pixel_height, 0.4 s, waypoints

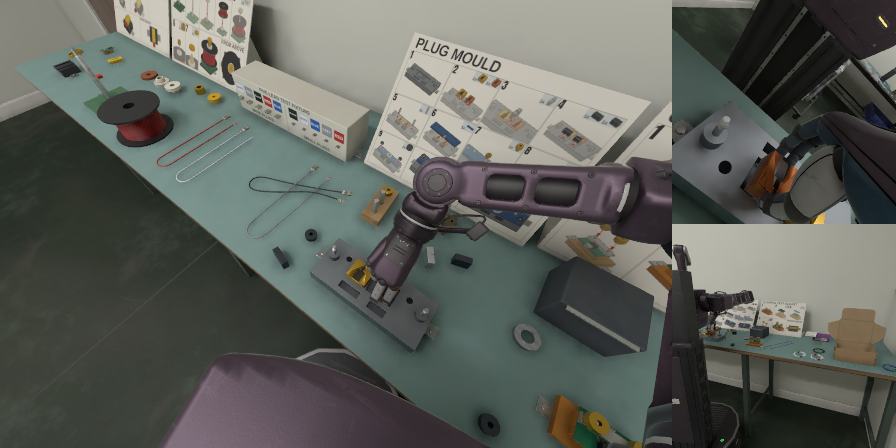R 94 437 158, 0 100 0, -61 0 -79, 33, tips 13 17 104, 20 63 105, 5 62 105, -8 35 47, -18 35 43. Base. Camera 498, 0 84 55, 100 0 0

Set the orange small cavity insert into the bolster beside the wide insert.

R389287058501500500485t502518496i499492498m500491497r500499501l500500500
